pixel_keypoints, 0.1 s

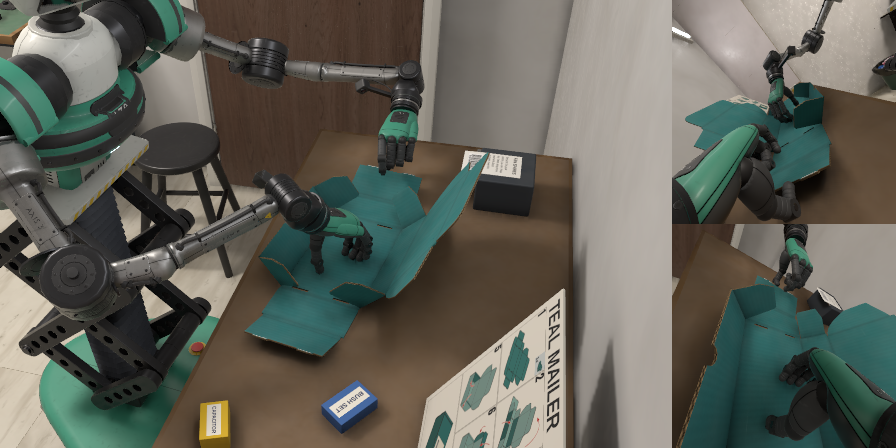R 0 61 1270, 2 78 62, 77 -41 49, 51, tips 14 9 124, 20 73 125, 4 76 125, -12 80 122, -28 82 109. L 102 -101 1435, -10 96 24, 24 -21 95, 28, tips 16 -18 106, 16 -77 108, 6 -43 74, -10 -40 66, -22 -39 59. Base. Camera 861, -2 -78 -63

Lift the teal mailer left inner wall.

R498480508486567511510547505t501508500i501503501m500502500r500499500l500500500 L553340487548425486544430490t500498498i500500499m500500501l501500499 B500500500
